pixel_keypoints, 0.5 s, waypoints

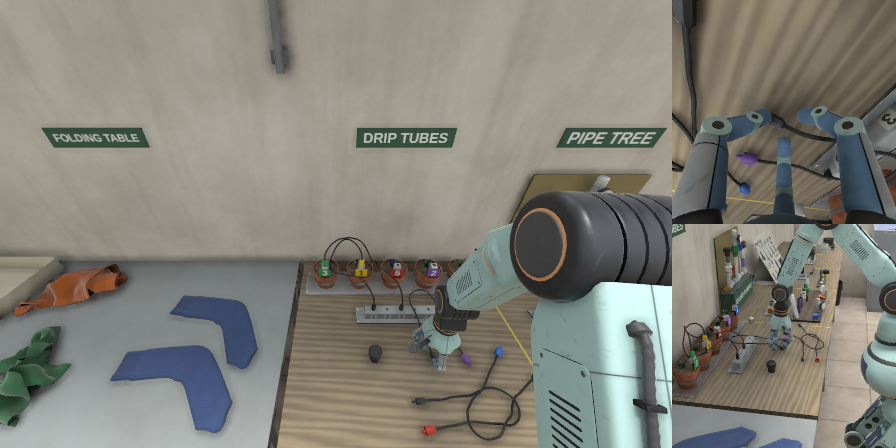R 274 361 704, 4 76 65, 5 -65 76, 36, tips 0 -25 146, 23 13 146, -23 13 146. Base. Camera 1550, 0 -82 -58

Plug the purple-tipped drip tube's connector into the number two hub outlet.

R601644520597691512593681478t500511497i487492495m513492495 B500500500
